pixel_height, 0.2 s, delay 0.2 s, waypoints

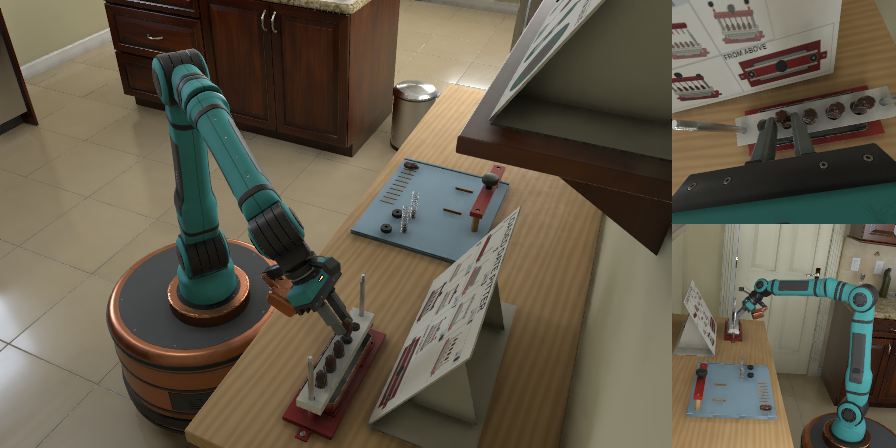R 19 841 788, 54 80 -25, -42 0 -91, 21. Base. Camera 948, 1 61 80, 100 -1 0

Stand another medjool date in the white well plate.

R341329089500500500497 B500500500
